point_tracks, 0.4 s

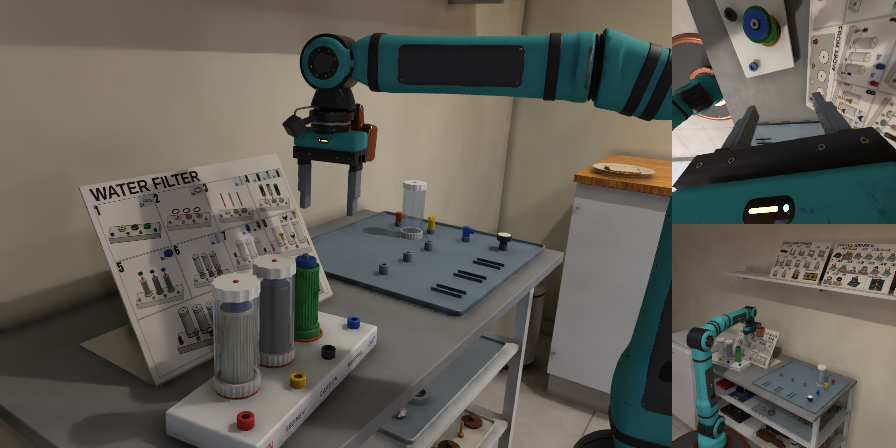R -13 -33 951, -4 96 27, -89 -15 42, 75. Camera 461, 4 -96 -28
0: (329.7, 129.6, 0.918)
1: (353.6, 207.2, 0.931)
2: (302.1, 199.2, 0.971)

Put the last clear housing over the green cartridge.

0: (359.8, 125.8, 1.043)
1: (381.8, 190.6, 1.084)
2: (331.5, 190.8, 1.069)
